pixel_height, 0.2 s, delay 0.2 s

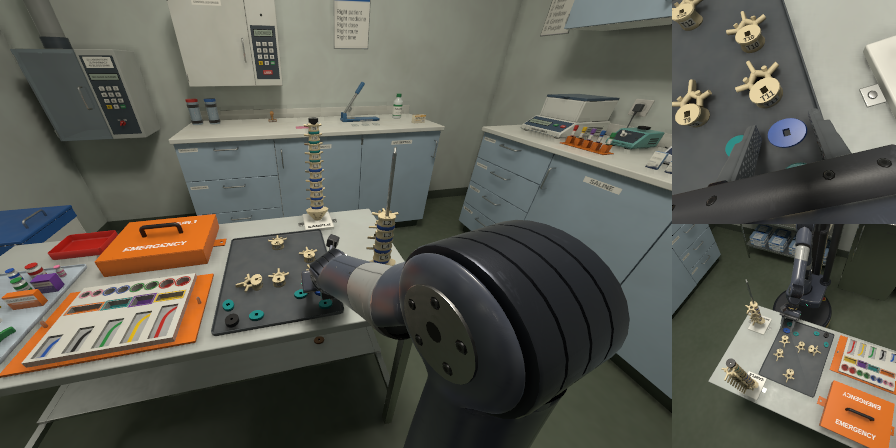R -36 503 501, -13 77 62, 98 0 20, 54. Base. Head -12 32. Camera 540, 0 53 85, 100 0 0

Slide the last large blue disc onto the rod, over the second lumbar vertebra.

R322286022500499500500
